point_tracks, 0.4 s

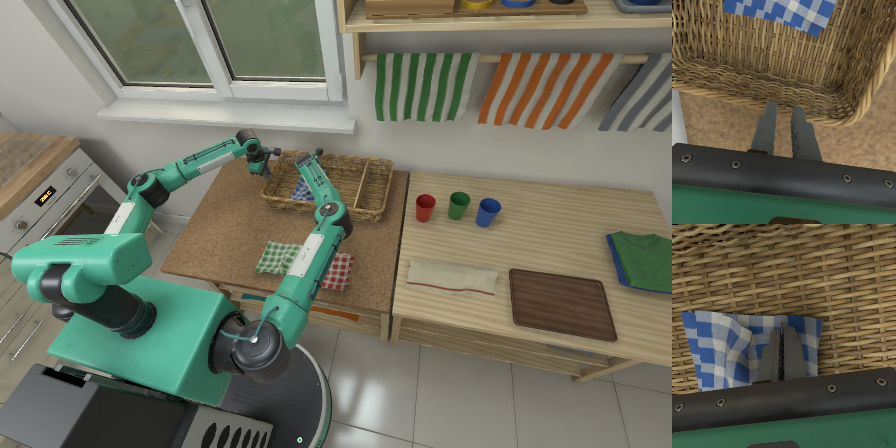R -73 -180 1392, 19 24 95, 96 14 -23, 3. L -288 -206 1309, 15 45 88, -23 88 -41, 16. Base. Camera 1038, -11 -58 -80
0: (311.7, 172.2, 1.278)
1: (316.3, 182.6, 1.395)
2: (321.0, 183.1, 1.390)
10: (256.2, 155.8, 1.203)
11: (265.4, 177.6, 1.301)
12: (268.1, 170.6, 1.316)
base: (0.000, 0.000, 0.000)

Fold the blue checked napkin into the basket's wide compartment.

0: (313.3, 172.1, 1.276)
1: (317.4, 182.4, 1.393)
2: (321.8, 183.0, 1.389)
